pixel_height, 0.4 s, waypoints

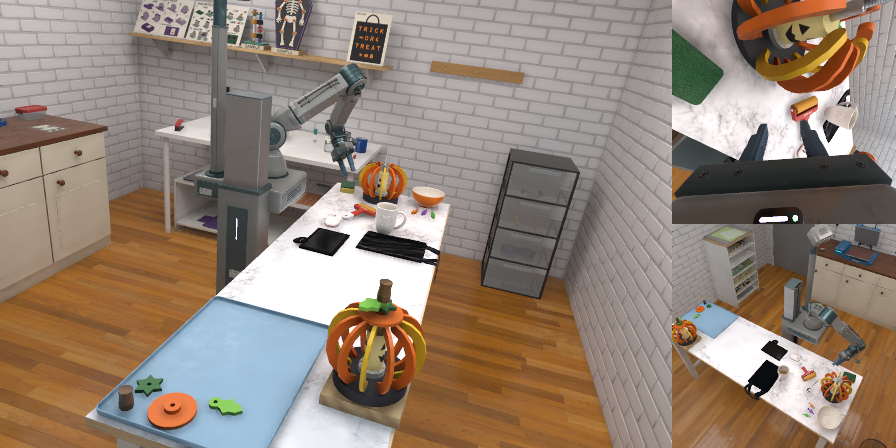R 126 609 2114, 38 75 -54, 53 -65 -54, 46. Base. Camera 738, 4 38 92, 99 -11 0

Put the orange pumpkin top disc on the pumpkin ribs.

R368179137511490489500 B500500500
